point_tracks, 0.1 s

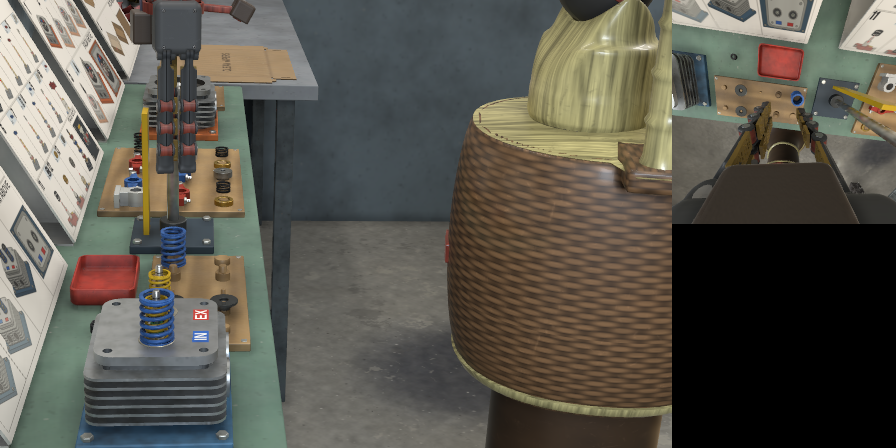R -193 -88 1284, -5 94 33, -28 -33 90, 41. Camera 534, 5 -94 -34
0: (172.0, 47.7, 1.245)
1: (175.7, 155.6, 1.257)
2: (168.2, 141.8, 1.312)

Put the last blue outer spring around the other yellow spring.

0: (173.4, 74.2, 1.282)
1: (177.1, 178.6, 1.296)
2: (169.7, 163.8, 1.350)
